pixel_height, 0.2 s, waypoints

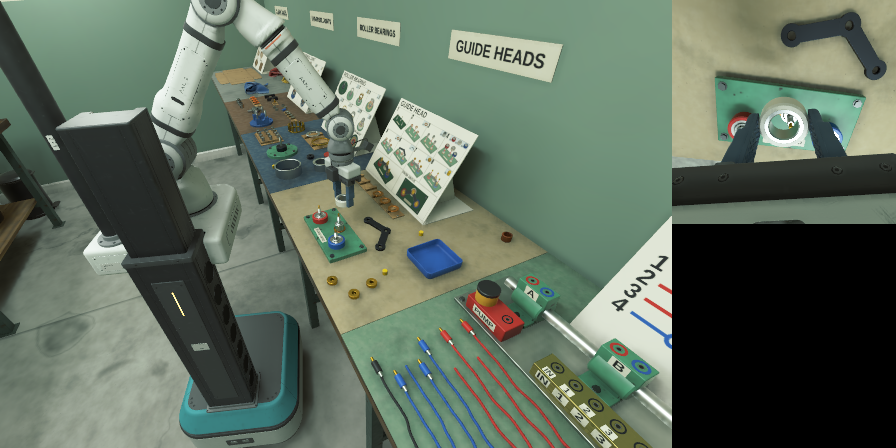R -8 526 836, 0 100 -1, 58 0 -82, 49. Base. Camera 637, -4 59 80, 100 6 0

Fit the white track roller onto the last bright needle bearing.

R343200103500504500489
